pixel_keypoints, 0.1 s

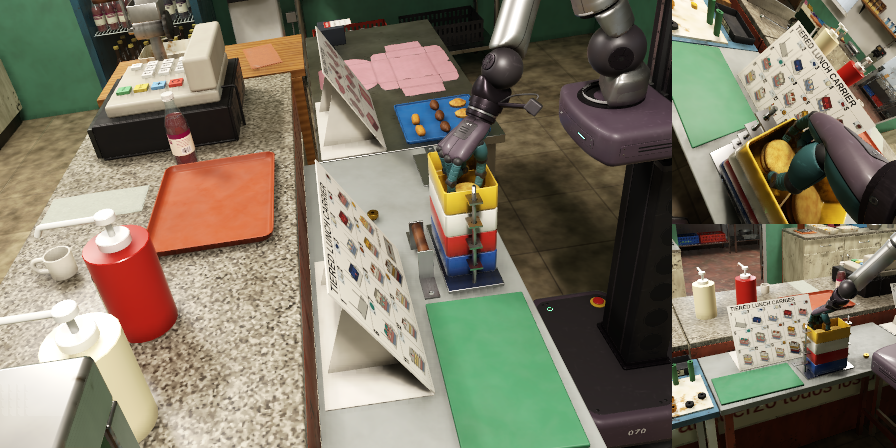R 255 -70 1230, 13 81 57, -81 41 -41, 35, tips 15 12 124, 15 77 125, 6 45 62, -10 43 56, -22 42 51. Base. Camera 872, -13 -82 -56

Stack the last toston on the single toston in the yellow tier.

R627363499638435500616453498t500497500i500503500m500500500r500499500l500500500 B500500500
